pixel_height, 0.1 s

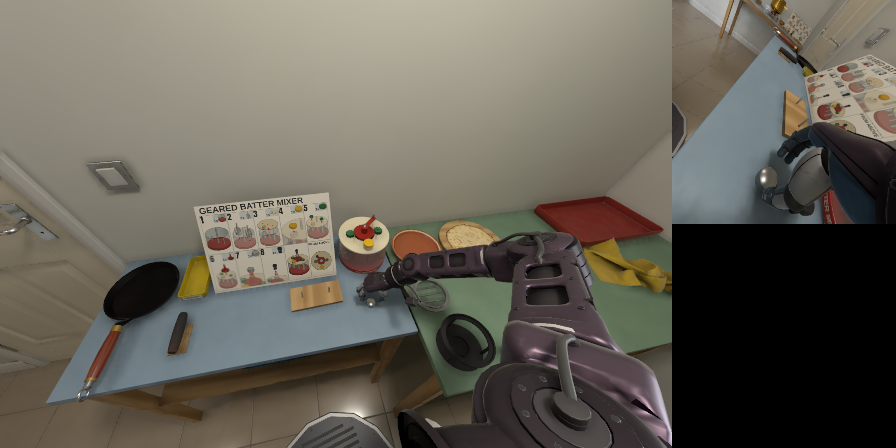R 112 665 346, 0 100 0, -99 0 17, 38, tips 13 14 105, 20 65 105, 5 65 105, -8 34 55, -18 33 50. Base. Head -21 44. Camera 706, 0 70 72, 100 0 0

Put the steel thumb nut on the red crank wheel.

R370300022500500500490t500506500i500495500m500495500r500500500l500500500 B500500500
